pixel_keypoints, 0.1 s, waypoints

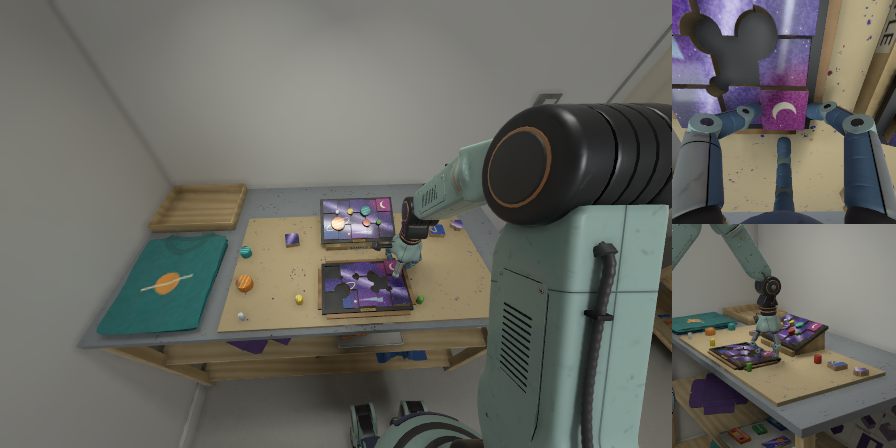R 204 137 732, 0 67 74, 44 -67 60, 51, tips 0 -36 147, 31 18 147, -25 14 146. Base. Camera 678, 0 -68 -74

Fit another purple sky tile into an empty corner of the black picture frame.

R570528501557577494565547506t500494500i505503500m490506501
